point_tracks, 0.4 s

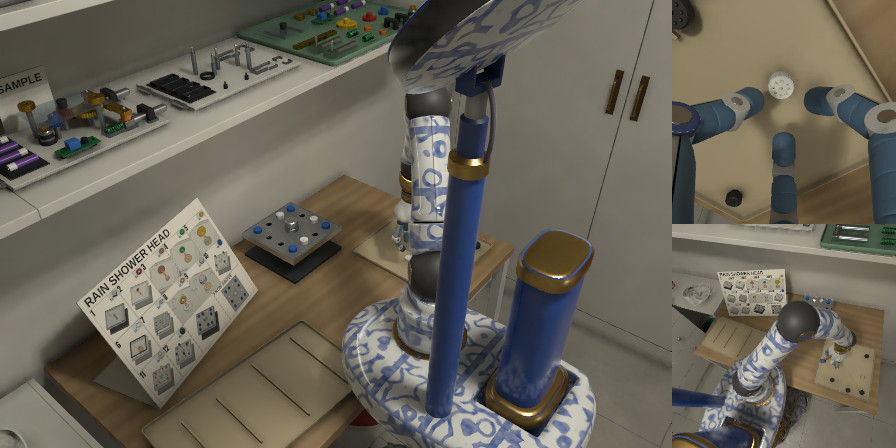R 203 53 1701, 2 81 59, -93 -21 31, 33, tips 0 -24 147, 21 12 147, -21 12 147. Base. Camera 1118, -2 -81 -59
0: (410.8, 206.3, 1.631)
1: (417.6, 244.2, 1.693)
2: (399.3, 240.1, 1.710)
3: (0.000, -0.024, 0.147)
4: (0.021, 0.012, 0.147)
5: (-0.021, 0.012, 0.147)
base: (0.000, 0.000, 0.000)

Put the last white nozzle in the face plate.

0: (411.0, 212.8, 1.645)
1: (417.7, 250.3, 1.707)
2: (399.5, 246.1, 1.723)
5: (-0.021, 0.011, 0.147)
